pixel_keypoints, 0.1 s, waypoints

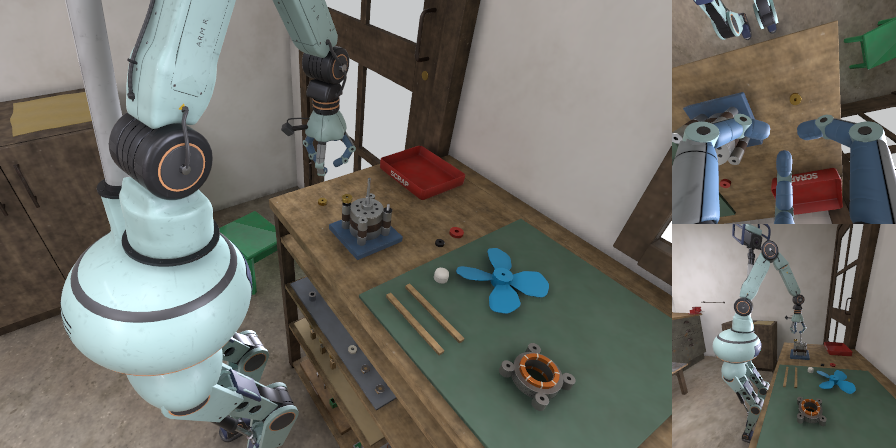R -23 -138 1016, -1 77 64, 22 -62 75, 34, tips 0 -25 133, 21 12 133, -21 13 133. Base. Camera 666, 1 -77 -63

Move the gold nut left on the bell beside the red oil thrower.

R495340464492420463498401470t500500500i500500500m500500499 B499500500
